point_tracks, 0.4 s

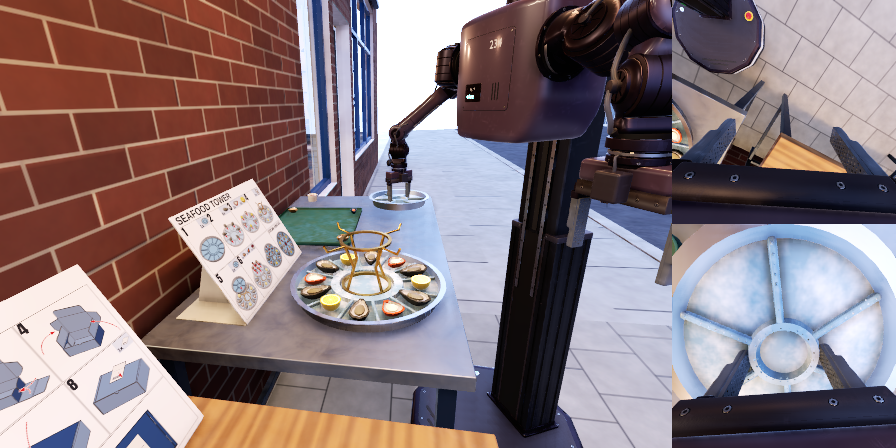R 280 -119 1540, 5 94 33, 91 -18 37, 80. L 369 40 455, 5 94 33, 25 31 -92, 110. Base. Camera 482, -5 -94 -33
0: (398.1, 169.7, 1.501)
1: (388.3, 198.1, 1.522)
2: (407.1, 194.8, 1.559)
10: (636.4, 162.1, 0.416)
11: (671.4, 275.2, 0.395)
12: (571.7, 236.5, 0.515)
base: (0.000, 0.000, 0.000)

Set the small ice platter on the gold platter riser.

0: (397.9, 168.4, 1.500)
1: (389.1, 196.7, 1.523)
2: (406.1, 193.7, 1.556)
10: (636.0, 162.0, 0.416)
11: (670.9, 275.0, 0.396)
12: (571.4, 236.3, 0.515)
